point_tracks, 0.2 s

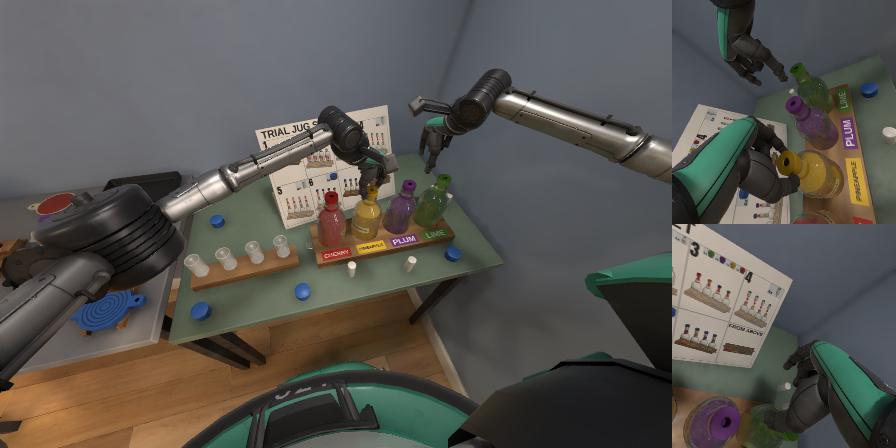R 235 -172 592, -1 63 78, 5 -77 63, 43, tips 15 7 124, 15 86 125, 6 44 74, -10 40 66, -21 39 60. L 90 -86 570, -1 62 78, -73 53 -43, 20, tips 16 -22 124, 15 -68 126, 7 -45 63, -10 -43 56, -22 -42 51. Base. Head -14 48. Camera 571, 1 -63 -78
0: (441.1, 111.8, 0.499)
1: (426.5, 165.3, 0.572)
2: (421.7, 151.1, 0.612)
3: (0.015, 0.007, 0.124)
4: (0.015, 0.086, 0.125)
5: (0.006, 0.044, 0.074)
6: (-0.010, 0.040, 0.066)
7: (-0.021, 0.039, 0.060)
10: (378.0, 147.2, 0.476)
11: (365.0, 192.7, 0.561)
12: (375.3, 185.5, 0.578)
13: (0.016, -0.022, 0.124)
14: (0.015, -0.068, 0.126)
15: (0.007, -0.045, 0.063)
16: (-0.010, -0.043, 0.056)
17: (-0.022, -0.042, 0.051)
base: (0.000, 0.000, 0.000)
head: (-0.248, 0.831)

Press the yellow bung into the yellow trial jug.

0: (441.0, 111.8, 0.499)
1: (426.5, 165.3, 0.572)
2: (421.6, 151.1, 0.612)
5: (0.007, 0.043, 0.074)
7: (-0.022, 0.039, 0.059)
10: (377.0, 144.1, 0.469)
11: (363.3, 191.2, 0.554)
12: (375.3, 182.9, 0.573)
13: (0.016, -0.016, 0.124)
14: (0.015, -0.073, 0.126)
15: (0.007, -0.045, 0.065)
16: (-0.011, -0.042, 0.058)
head: (-0.246, 0.831)
